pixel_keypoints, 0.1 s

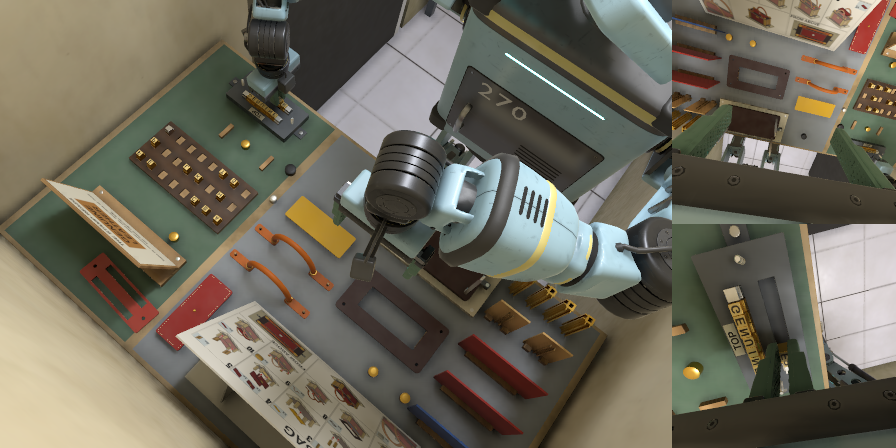R -129 -282 1248, -2 30 95, 64 -73 24, 10. L 53 26 766, -9 36 93, -78 -60 16, 110. Base. Camera 1115, 9 -36 -93

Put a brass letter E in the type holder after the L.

R437266502438316503444307501 L553476500 B500500500
